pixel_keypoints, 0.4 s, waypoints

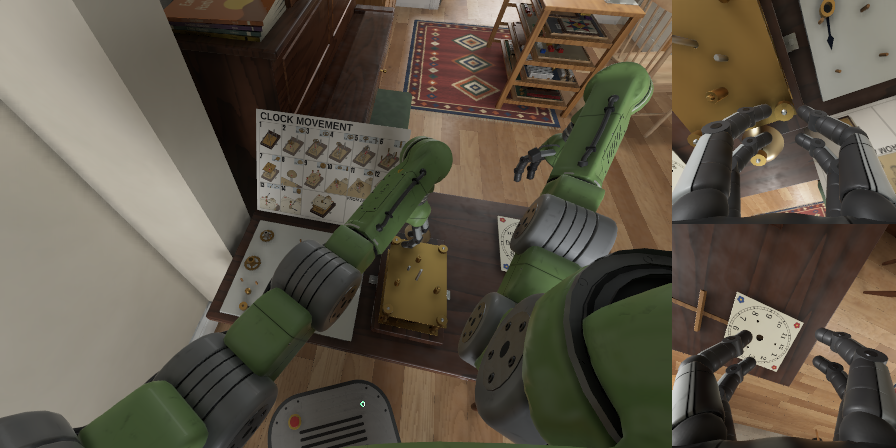R 485 -85 710, 0 57 82, -21 -80 55, 69, tips 18 -43 146, 18 43 147, -18 43 147, -18 -43 147. L 164 25 745, 0 57 82, -83 -46 32, 28, tips 19 22 147, 18 -22 147, -18 -22 147, -18 22 146. Base. Camera 742, 0 -57 -82

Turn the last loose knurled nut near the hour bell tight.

R729390499709469496685425502i500500500m500500500r500500500 L564469502547517485564509518t500500500i500500500m500501499r500500500 B500500500
